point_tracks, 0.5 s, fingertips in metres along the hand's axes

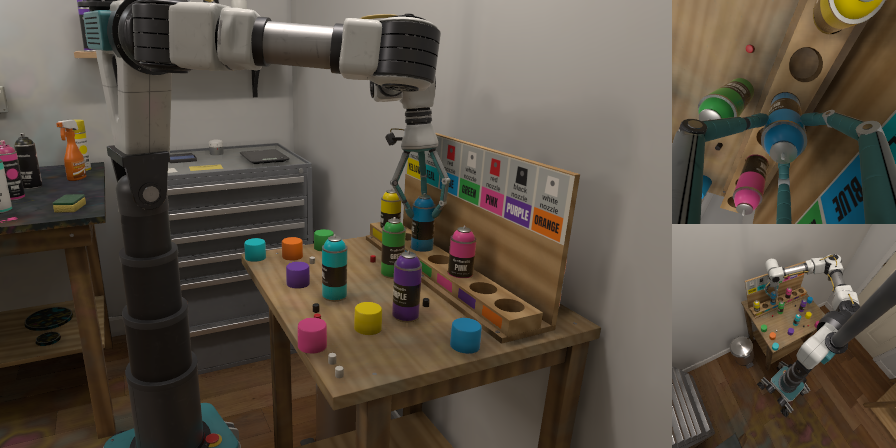R 202 -28 1234, 8 97 22, 95 -14 27, 46, tips 0 -28 198, 24 16 199, -27 15 200. Base. Camera 1364, 1 -94 -33
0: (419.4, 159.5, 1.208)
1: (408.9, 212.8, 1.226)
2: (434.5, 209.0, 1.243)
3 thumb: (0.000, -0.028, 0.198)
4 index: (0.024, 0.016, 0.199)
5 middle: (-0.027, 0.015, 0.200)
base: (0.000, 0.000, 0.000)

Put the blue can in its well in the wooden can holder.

0: (418.7, 171.0, 1.216)
1: (411.2, 223.3, 1.236)
2: (431.0, 220.3, 1.250)
3 thumb: (0.000, -0.009, 0.194)
4 index: (-0.002, 0.003, 0.190)
5 middle: (0.001, 0.000, 0.190)
